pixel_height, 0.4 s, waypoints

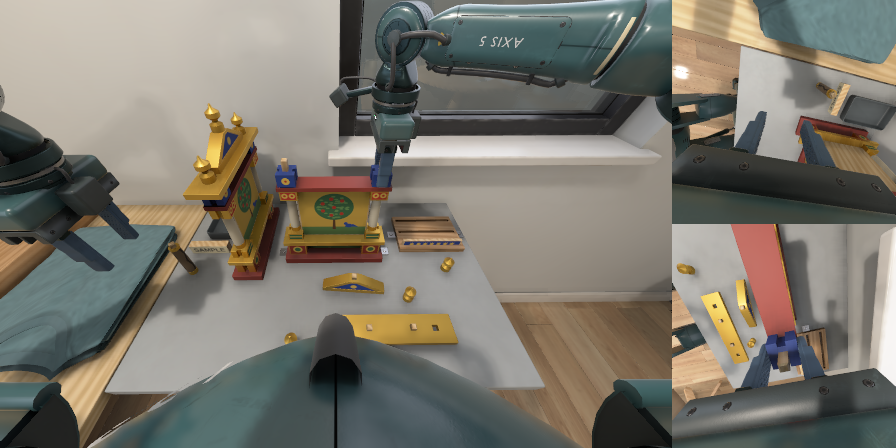R 87 244 374, 0 100 0, 0 0 100, 35. L -328 261 207, 0 100 0, -1 0 100, 48. Base. Head 0 46. Camera 492, 0 72 70, 100 0 0

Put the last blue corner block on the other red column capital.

R380173247500500500514 L113246231 B500500500
